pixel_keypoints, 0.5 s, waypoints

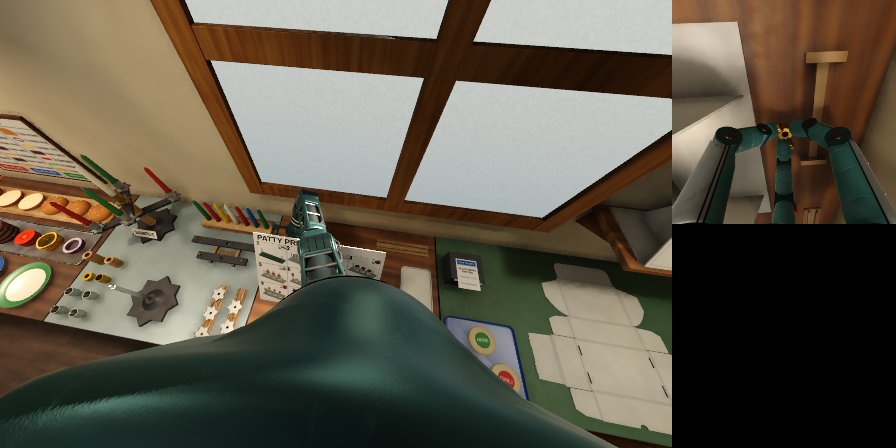R -130 78 923, 6 48 88, 67 -67 32, 13, tips 0 -14 151, 14 8 152, -13 7 151. Base. Camera 887, 0 -51 -86

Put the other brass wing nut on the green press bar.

R401503421413526435417524426t500504498i493495496m505498498
